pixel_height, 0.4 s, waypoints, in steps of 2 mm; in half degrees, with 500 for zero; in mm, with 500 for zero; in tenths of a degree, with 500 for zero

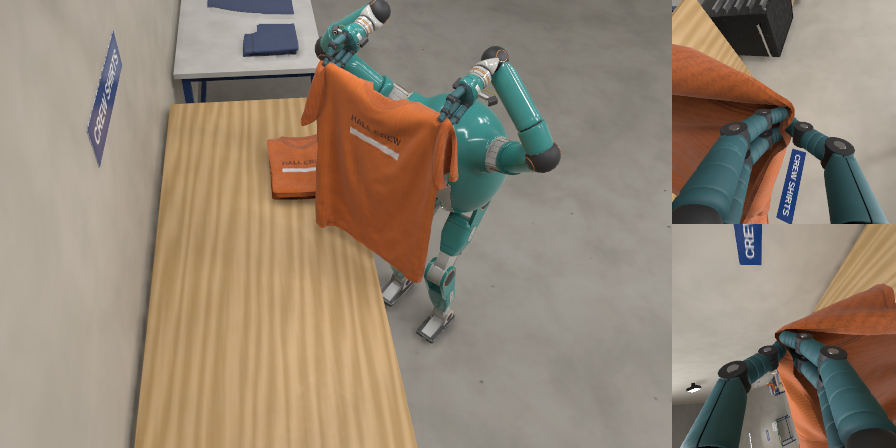R 1 903 1515, -64 35 -69, 23 94 26, 0, tips 0 -4 145, 12 3 147, -12 4 147. L 301 900 1253, -63 33 -70, -21 -94 -25, 0, tips 0 7 145, 12 -4 147, -12 -3 147. Base. Camera 2375, 2 72 70, 100 -3 0

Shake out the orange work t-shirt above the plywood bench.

R326063735500500500500t500529480i500476486m500476486 L442119737500500500500t500471481i500524486m500523486 B479449545
